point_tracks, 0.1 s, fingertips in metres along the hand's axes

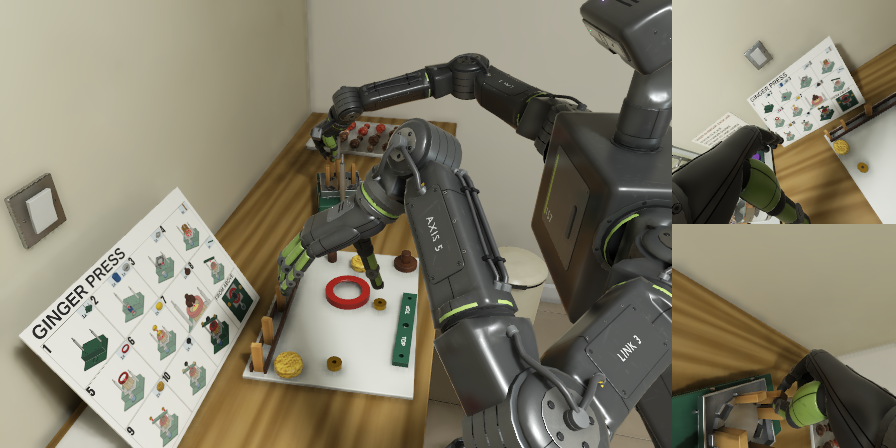R -19 -187 1393, 20 67 71, -73 -38 56, 0, tips 15 36 124, 16 57 126, 7 45 63, -10 43 56, -22 42 51. L -3 75 682, 1 84 54, 99 4 -10, 96, tips 15 12 123, 21 -106 124, 4 -106 125, -13 -107 122, -28 -104 102. Base. Camera 736, -1 -84 -54
0: (318.7, 120.2, 1.307)
1: (331.0, 156.7, 1.387)
2: (325.7, 154.5, 1.399)
3 thumb: (0.015, 0.036, 0.124)
4 index: (0.016, 0.057, 0.126)
5 middle: (0.007, 0.045, 0.063)
6 ring: (-0.010, 0.043, 0.056)
7 little: (-0.022, 0.042, 0.051)
10: (331.1, 201.4, 0.618)
11: (375.5, 280.5, 0.676)
12: (290.5, 275.8, 0.687)
13 thumb: (0.015, 0.012, 0.123)
14 index: (0.021, -0.106, 0.124)
15 middle: (0.004, -0.106, 0.125)
16 ring: (-0.013, -0.107, 0.122)
17 little: (-0.028, -0.104, 0.102)
base: (0.000, 0.000, 0.000)

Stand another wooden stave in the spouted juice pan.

0: (319.2, 122.6, 1.308)
1: (331.4, 158.8, 1.389)
2: (326.2, 156.5, 1.400)
3 thumb: (0.017, 0.048, 0.119)
4 index: (0.018, 0.044, 0.121)
5 middle: (0.006, 0.045, 0.063)
7 little: (-0.021, 0.041, 0.051)
10: (331.2, 201.3, 0.618)
11: (375.6, 280.4, 0.676)
12: (290.6, 275.7, 0.687)
